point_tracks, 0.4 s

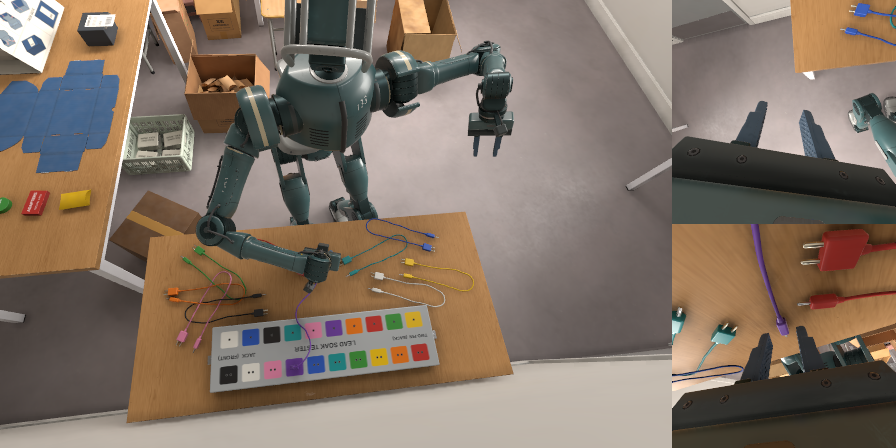R -39 93 1066, 5 -11 99, -98 -17 3, 32. L 448 -217 981, 21 64 74, -94 -8 33, 42. Base. Camera 1045, 4 -41 -91
0: (319.4, 259.9, 0.947)
1: (330.8, 253.1, 1.066)
2: (315.2, 250.3, 1.067)
10: (490.2, 115.4, 0.891)
11: (473.2, 150.6, 0.991)
12: (495.8, 150.7, 0.971)
base: (0.000, 0.000, 0.000)

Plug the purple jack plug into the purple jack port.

0: (318.8, 264.8, 0.964)
1: (330.5, 254.6, 1.081)
2: (315.1, 251.8, 1.082)
10: (490.3, 115.4, 0.892)
11: (473.2, 150.6, 0.991)
12: (495.8, 150.7, 0.971)
